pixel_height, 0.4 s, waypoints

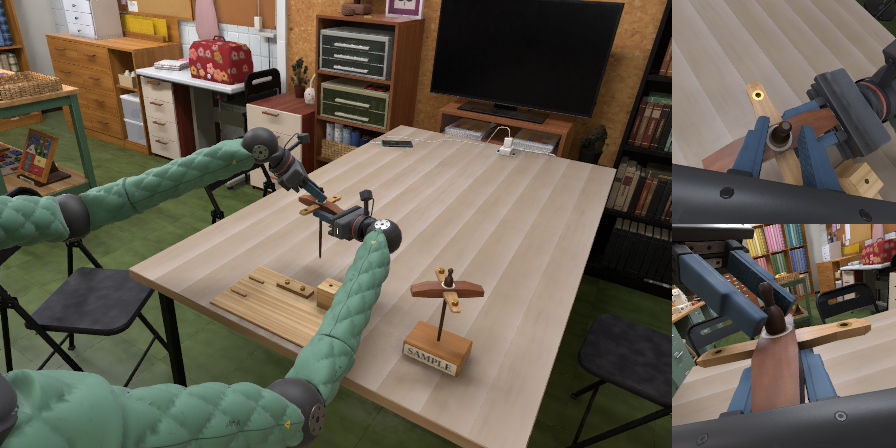R -17 582 1157, -74 2 67, 67 0 74, 30. L -24 535 1158, 71 69 16, 23 0 -97, 30. Base. Camera 764, 2 47 88, 100 -3 0

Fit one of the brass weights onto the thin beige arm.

R321210181499500500470 L303187258499501500500 B500500500
